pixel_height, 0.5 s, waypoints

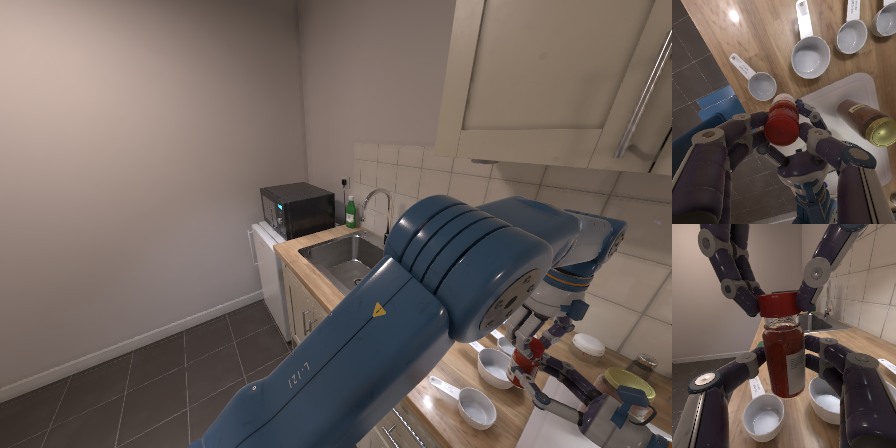R 382 451 309, -48 4 87, 88 2 48, 35, tips 0 -26 145, 12 27 146, -12 27 146. L 381 390 315, 0 100 0, 99 0 13, 29, tips 0 23 145, 12 -24 146, -12 -23 146. Camera 635, -1 38 92, 100 2 0

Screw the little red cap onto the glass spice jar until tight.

R526366185500500500485t500524490i500477493m500481494 L532344240501500499486t500475489i500521493m500520493
